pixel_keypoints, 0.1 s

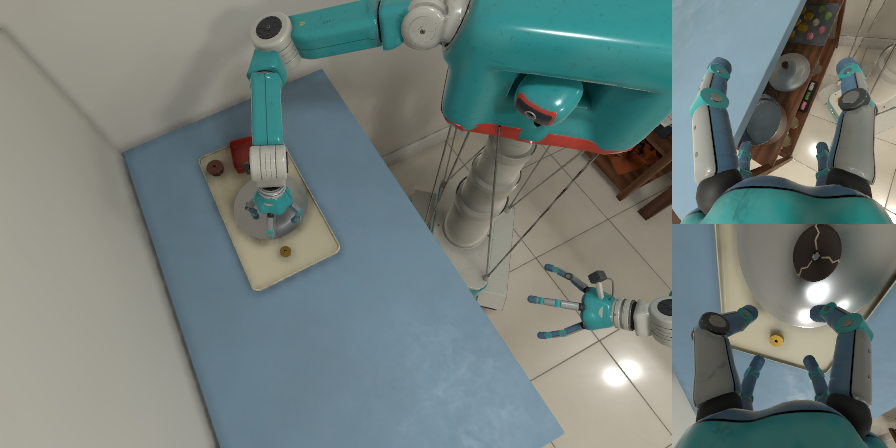R -146 -16 978, -7 48 87, 99 10 3, 75, tips 0 -44 123, 44 0 123, 0 44 123, -44 0 123. L 455 167 883, -68 -3 73, 15 -98 10, 126, tips 0 73 123, 73 0 123, 0 -73 123, -73 0 123. Base. Camera 965, -6 -42 -91

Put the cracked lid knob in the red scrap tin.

R435424521415462517456474516t500500500i500500500m500501500r500500500 L773629500711564500704664500 B500500500
